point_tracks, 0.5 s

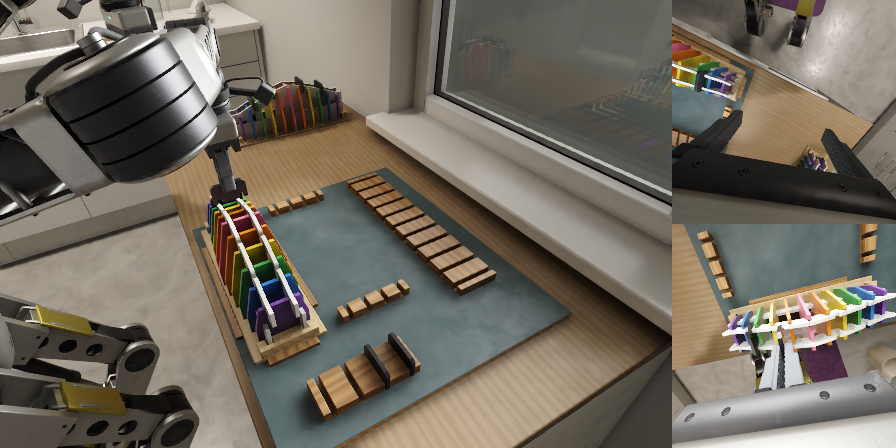R -176 -68 657, 5 79 61, 46 52 -72, 5. L -358 -276 767, 5 79 61, -64 -44 63, 110. Base. Camera 528, -5 -79 -61
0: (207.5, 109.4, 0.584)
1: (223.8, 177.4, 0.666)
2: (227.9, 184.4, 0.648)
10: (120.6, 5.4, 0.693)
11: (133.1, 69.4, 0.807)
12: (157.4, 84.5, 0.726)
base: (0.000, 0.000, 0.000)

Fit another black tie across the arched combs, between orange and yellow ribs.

0: (209.6, 115.7, 0.590)
1: (225.5, 182.9, 0.670)
2: (228.8, 188.6, 0.656)
10: (120.6, 5.4, 0.693)
11: (133.2, 69.4, 0.807)
12: (157.4, 84.5, 0.726)
